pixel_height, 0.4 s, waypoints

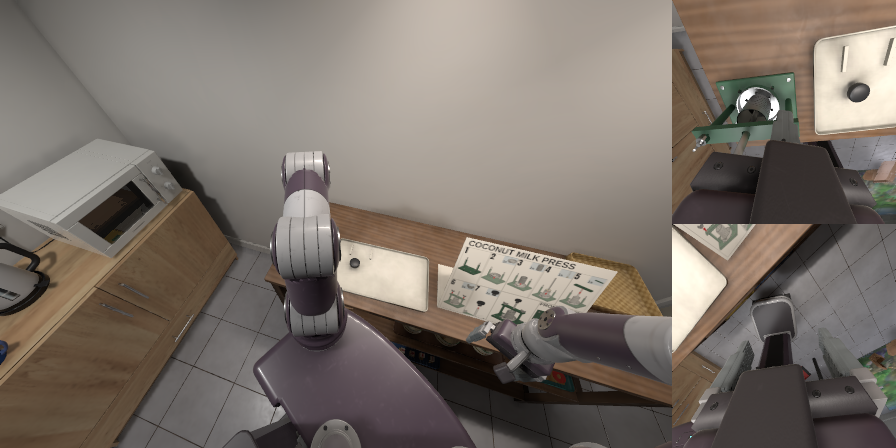R 373 611 81, 0 100 0, 68 0 -73, 94. L -72 726 517, 0 100 0, 82 0 -57, 0. Base. Head 47 52. Camera 875, 0 79 61, 100 0 0

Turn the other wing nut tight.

R492354264500500500500 L317231160500500500500 B500500500
